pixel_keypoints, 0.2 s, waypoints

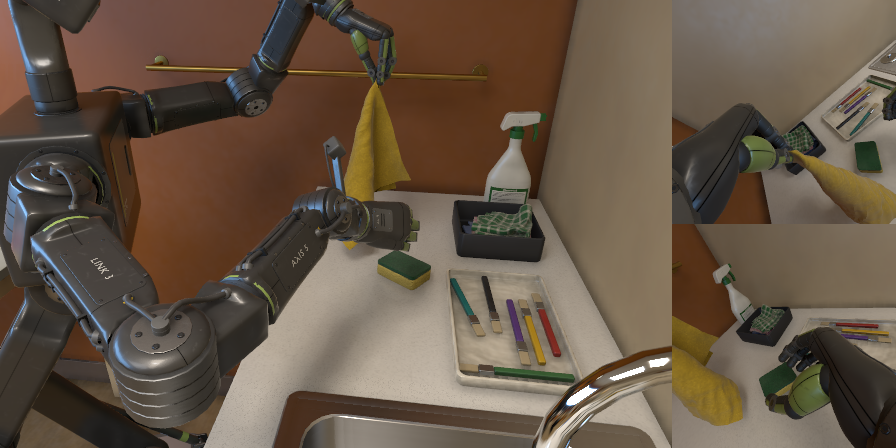R 80 -3 882, -3 13 99, 100 -1 3, 47, tips 15 15 125, 21 77 125, 4 77 125, -13 78 122, -28 80 109. L 83 -284 982, 19 91 37, -93 5 37, 0, tips 12 -43 125, 17 -51 126, 3 -48 126, -12 -47 121, -28 -49 109. Base. Camera 1483, 0 -89 -46

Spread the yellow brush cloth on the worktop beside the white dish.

R553480500527496500562496500t500500500i500499500m500499500r500500500l500500500 L529184499534283498543281496t506473489i503517493m501507496l500500500 B500500500
